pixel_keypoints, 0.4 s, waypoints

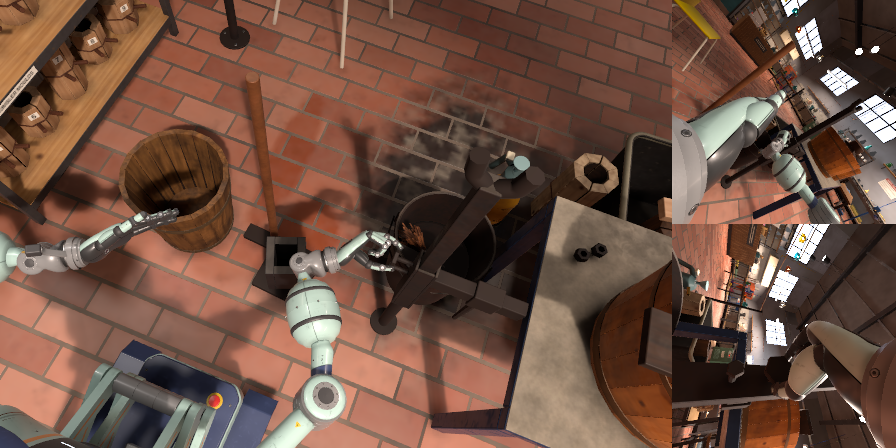R 140 80 1152, 93 38 0, 38 -92 -7, 23, tips 14 20 124, 14 74 125, 6 43 68, -10 40 60. L -370 63 946, 89 44 -13, -45 80 -40, 28, tips 55 -104 75, 26 -140 101, 5 -154 102, -18 -145 97. Camera 1719, 7 -39 -92

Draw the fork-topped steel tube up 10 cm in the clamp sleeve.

R510525492555556502559540496t504530491i506469490m500500496r500501497 L265506500306563499323529501t500500500i501498497m500500500r500500500
